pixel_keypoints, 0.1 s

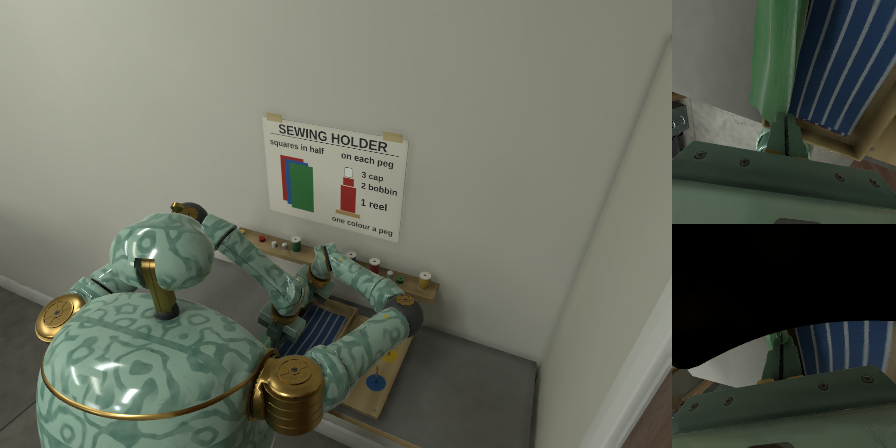R -97 235 1276, -36 68 63, 83 55 -12, 2. L -159 319 1134, -24 76 61, 87 44 -21, 2. Base. Camera 1749, 1 -85 -53

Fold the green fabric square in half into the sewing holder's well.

R485584496470617496474621497 L453640496447683497443680496 B500500500
